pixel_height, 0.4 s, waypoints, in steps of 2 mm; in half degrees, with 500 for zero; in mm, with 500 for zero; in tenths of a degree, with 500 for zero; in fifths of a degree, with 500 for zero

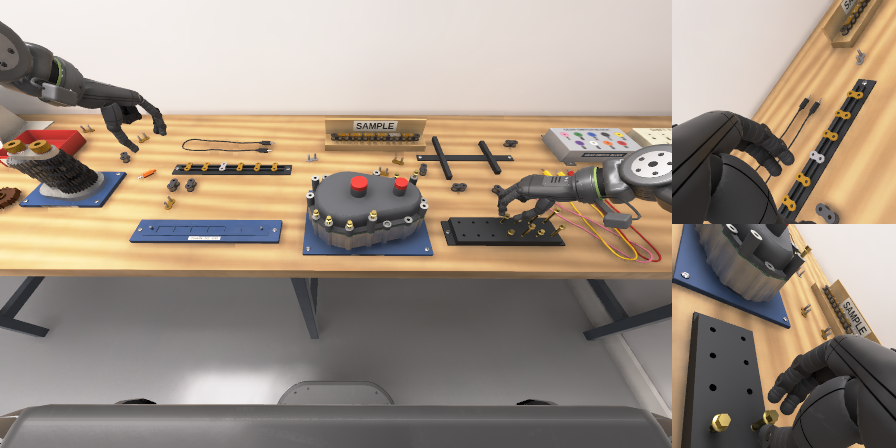R 379 416 343, -10 99 7, -80 -12 58, 16, tips 12 25 104, 20 54 105, 5 54 105, -8 34 55, -18 33 50. L -360 278 416, 1 100 0, -39 0 -92, 46, tips 13 -10 104, 20 -69 105, 5 -68 105, -8 -34 55, -18 -33 50. Base. Head 0 53. Camera 1349, 0 80 60, 100 0 0

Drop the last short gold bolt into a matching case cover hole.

R509214464500500500492t500504500i500496500m500494500r500500499l500500500 L145136536500500500501t500500500i500500500m500500500r500500500l500500500
